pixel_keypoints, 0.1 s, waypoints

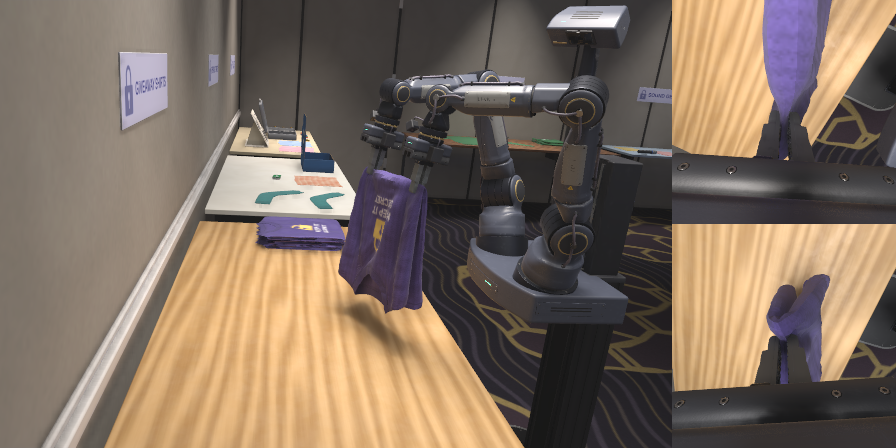R 105 -152 1570, -26 94 24, 87 12 47, 7. L 201 -89 1387, -25 94 23, 88 12 47, 8. Base. Camera 718, 8 -96 -28

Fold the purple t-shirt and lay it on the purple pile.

R548356503534416505539419502 L589375501578445499571444502 B500500500
